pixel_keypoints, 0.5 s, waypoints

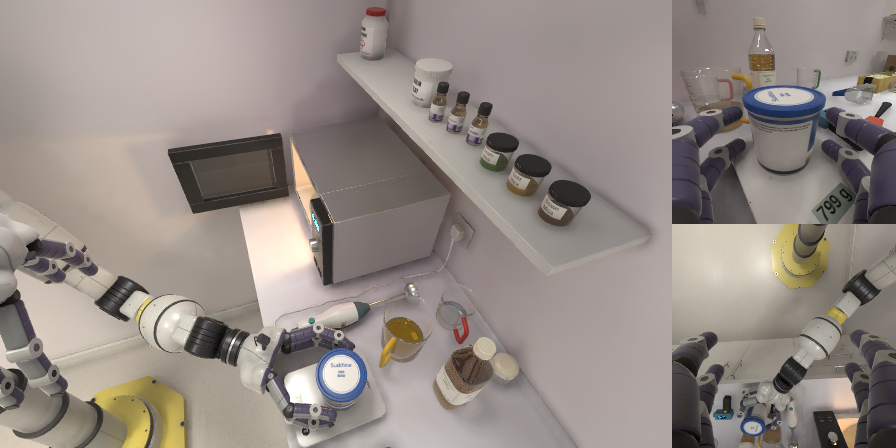R -495 173 570, -1 70 71, -29 -69 67, 202, tips 29 -117 235, 29 116 235, -29 116 235, -29 -116 235. L -1 375 772, 96 27 -11, -27 69 -67, 129, tips 29 77 235, 29 -77 235, -29 -77 235, -29 77 235. Camera 842, 1 -70 -71

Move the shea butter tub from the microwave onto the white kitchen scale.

R171587500i500500500m500500500r500500500 L438700491474772493494682488t500500500i500501500m500501500r500500500
